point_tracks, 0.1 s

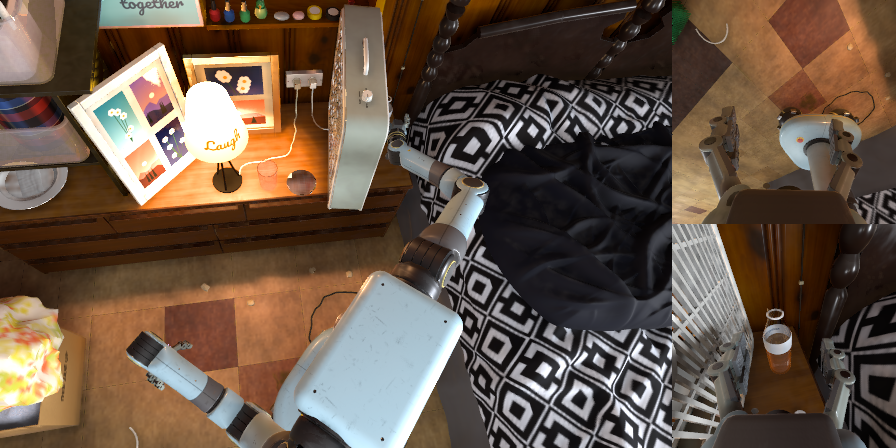R 208 -404 1556, 0 -73 69, 99 7 7, 88. L -470 409 1222, -4 46 89, 55 -73 41, 104. Camera 1942, 10 -42 -90
0: (394.3, 132.7, 1.474)
1: (376.8, 112.6, 1.552)
2: (405.6, 115.2, 1.560)
10: (159.5, 356.1, 1.116)
11: (187.9, 345.5, 1.247)
12: (157.9, 382.6, 1.197)

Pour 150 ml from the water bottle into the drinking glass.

0: (392.8, 136.7, 1.494)
1: (375.6, 116.7, 1.572)
2: (404.0, 119.3, 1.580)
10: (163.3, 358.0, 1.144)
11: (191.3, 347.9, 1.275)
12: (162.0, 384.2, 1.225)
